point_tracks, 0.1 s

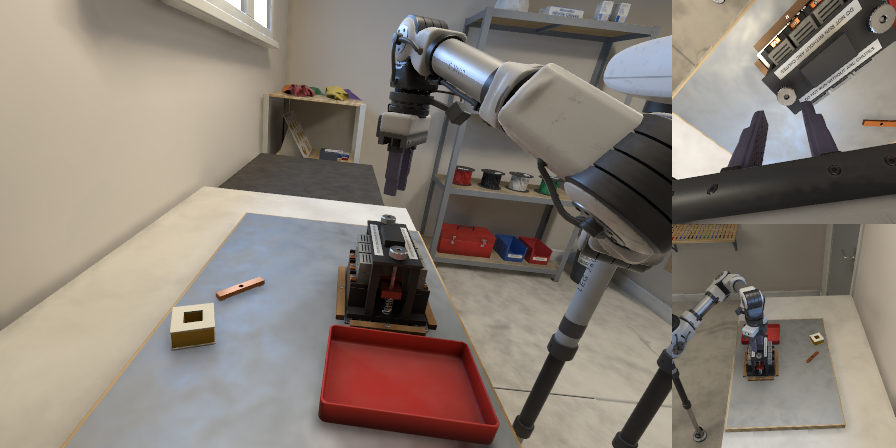R 104 -67 603, -11 92 38, -50 28 -82, 37. Base. Camera 364, 10 -92 -38
0: (407.4, 113.0, 0.558)
1: (400.3, 181.6, 0.627)
2: (388.7, 187.7, 0.580)
base: (0.000, 0.000, 0.000)

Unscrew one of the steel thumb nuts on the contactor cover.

0: (403.6, 128.5, 0.565)
1: (397.1, 194.6, 0.634)
2: (385.3, 201.8, 0.587)
